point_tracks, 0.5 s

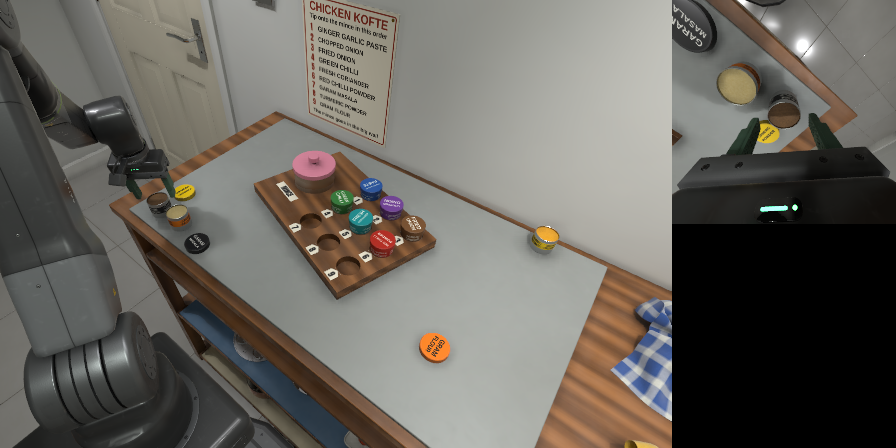R -436 -76 944, -2 57 82, -100 6 -6, 69. Base. Camera 701, 0 -70 -71
0: (133.8, 156.1, 0.846)
1: (172.7, 190.4, 0.947)
2: (134.8, 192.4, 0.941)
base: (0.000, 0.000, 0.000)

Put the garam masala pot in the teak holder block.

0: (138.0, 167.0, 0.866)
1: (169.0, 199.8, 0.966)
2: (145.3, 201.0, 0.963)
